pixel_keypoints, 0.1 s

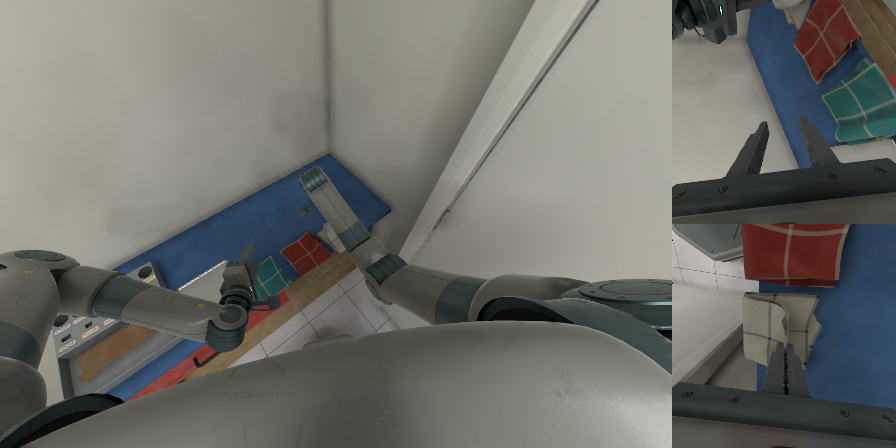R 8 -8 910, 27 45 85, -60 -61 51, 3. L -247 95 708, -12 -44 89, 7 89 45, 51. Base. Head -12 58. Camera 1607, 0 -53 -85

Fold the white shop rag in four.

R489470525502499512497493520 L407585500 B500500500
